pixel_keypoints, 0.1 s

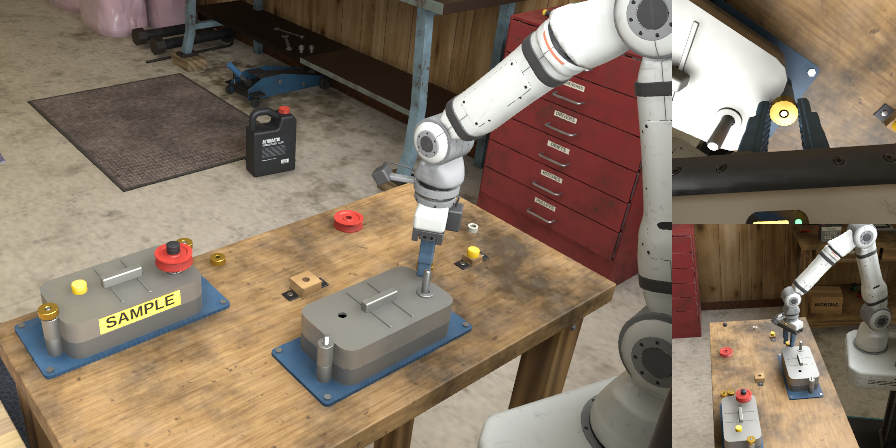R 145 64 1193, -6 86 51, 23 -49 84, 26. Base. Camera 746, 6 -86 -51

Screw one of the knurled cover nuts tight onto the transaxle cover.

R597462500584561511590554490 B500500500
